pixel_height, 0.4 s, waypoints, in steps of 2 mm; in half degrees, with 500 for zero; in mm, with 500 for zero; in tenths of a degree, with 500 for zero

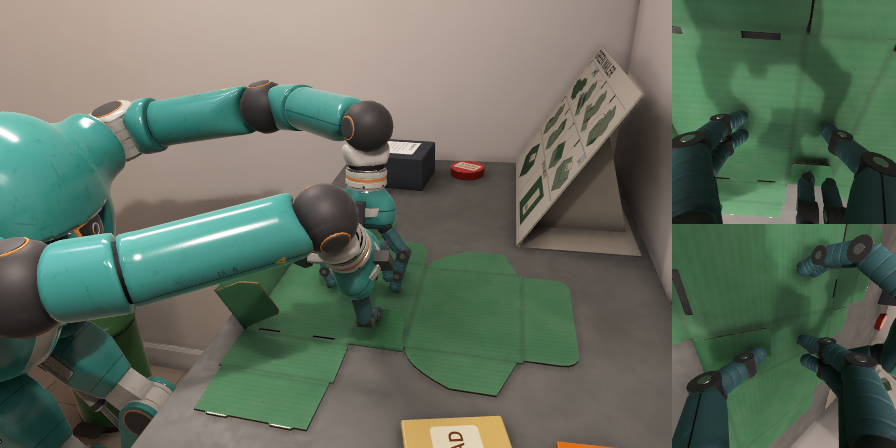R 30 428 641, 25 79 57, 17 -61 77, 37, tips 0 -28 145, 12 26 147, -12 26 147. L 12 451 712, -8 99 -15, 96 3 -28, 80, tips 0 50 145, 12 -47 147, -12 -48 147. Base. Camera 1321, -3 44 90, 100 7 0

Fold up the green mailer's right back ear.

R376281455500501501502t500499501i500500500m500500500 L363287427500499502501t500500501i500499501m500500500 B500500500
